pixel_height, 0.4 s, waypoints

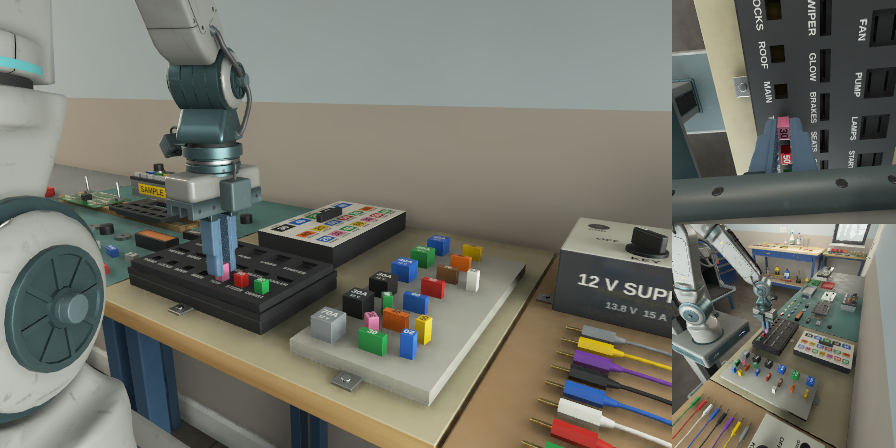R -147 217 548, 0 100 0, 56 0 83, 11. Base. Camera 275, 0 29 96, 100 0 0

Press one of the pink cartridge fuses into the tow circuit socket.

R221269049500500500489 B500500500
